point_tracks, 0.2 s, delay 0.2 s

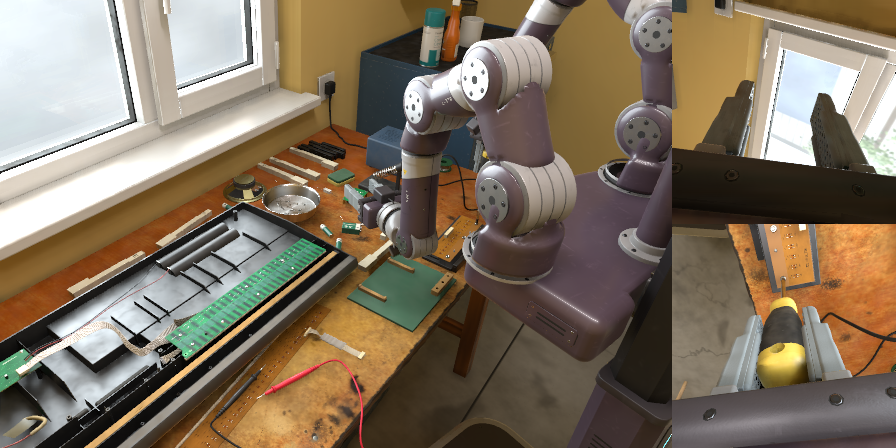R 349 -127 1262, -3 82 57, -79 -37 49, 32. L 55 -76 1202, -44 -48 76, -90 23 -37, 50. Base. Camera 1553, 4 -82 -57
0: (496.6, 119.8, 1.194)
1: (496.7, 171.7, 1.249)
2: (475.8, 164.5, 1.275)
10: (388.1, 213.8, 1.110)
11: (346.0, 191.7, 1.188)
12: (374.1, 185.3, 1.215)
base: (0.000, 0.000, 0.000)

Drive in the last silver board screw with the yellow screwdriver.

0: (496.2, 120.9, 1.196)
1: (489.9, 170.5, 1.259)
2: (481.9, 167.7, 1.269)
10: (388.0, 213.9, 1.110)
11: (345.9, 191.8, 1.189)
12: (374.1, 185.3, 1.215)
